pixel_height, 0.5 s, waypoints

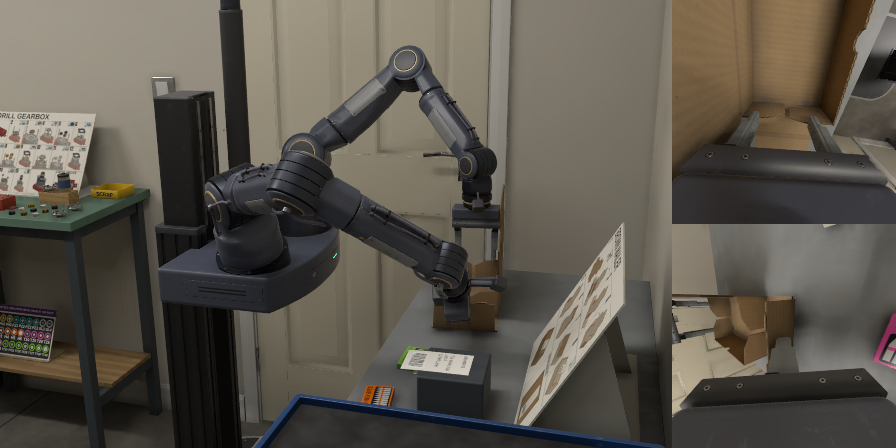R 244 631 1522, 26 70 67, -6 70 -71, 0. L 319 607 1823, 1 100 0, -97 1 22, 70. Base. Camera 684, -1 28 96, 100 3 0

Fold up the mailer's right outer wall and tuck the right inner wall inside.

R465323027442505525500 L473258065500500501501 B500500500
